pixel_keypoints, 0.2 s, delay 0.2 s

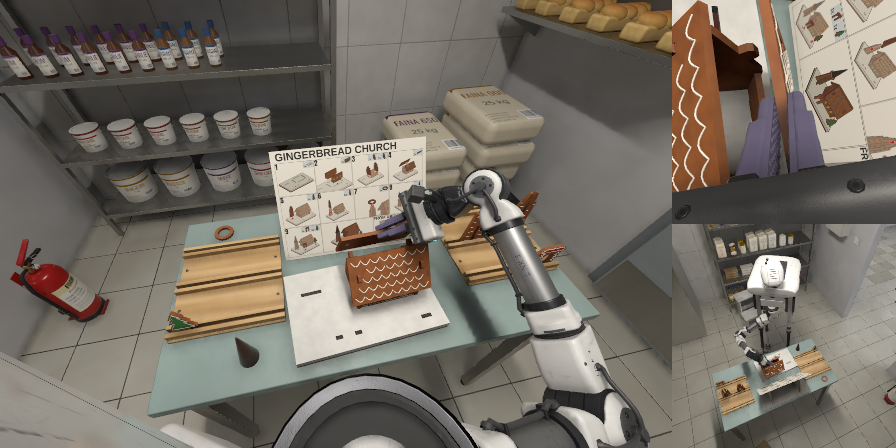R 106 16 617, -71 35 61, -23 -93 28, 8. Base. Head 19 47. Camera 638, 0 -68 -73

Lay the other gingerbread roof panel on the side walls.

R596484493549525493545504496 B500500500
